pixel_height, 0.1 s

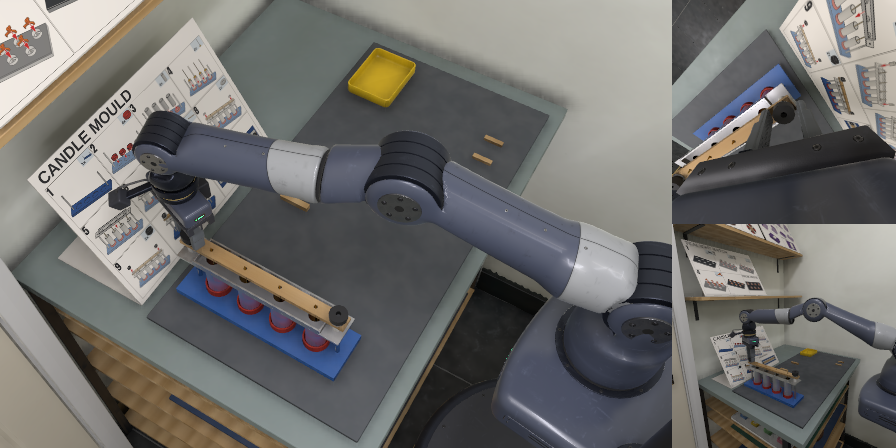R -225 1008 659, 0 100 0, -64 0 77, 37. Base. Camera 1166, 1 83 56, 100 -1 0

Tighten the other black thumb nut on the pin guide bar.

R189232158500447500500 B500500500
